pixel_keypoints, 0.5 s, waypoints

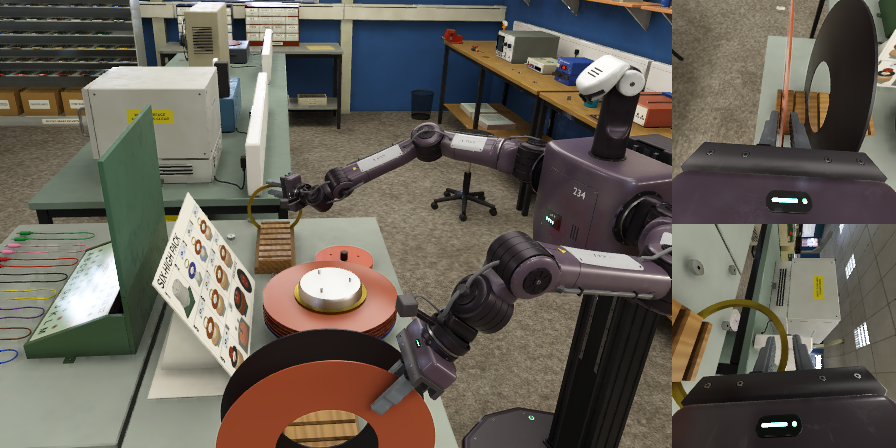R -206 -118 1788, -76 -21 61, -12 -89 -45, 24. L 64 257 824, -65 71 26, -9 -41 91, 16. Base. Camera 1680, 2 -90 -44

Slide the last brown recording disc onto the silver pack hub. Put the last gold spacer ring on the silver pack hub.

R462453500435448497435439503 L599679500541752492543766509 B500500500
